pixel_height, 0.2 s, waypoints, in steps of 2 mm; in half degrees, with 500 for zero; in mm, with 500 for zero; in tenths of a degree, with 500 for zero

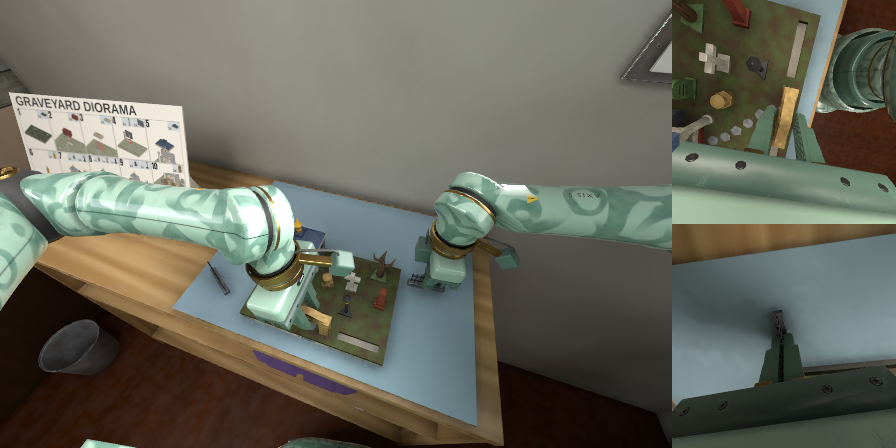R 185 447 249, 0 100 0, -22 0 -98, 3. L -47 401 165, 21 98 -7, -33 1 -94, 25. Base. Camera 1282, 0 74 67, 100 0 0

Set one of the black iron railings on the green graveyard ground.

R427280417500500500497 L307312440500500500505 B500500500
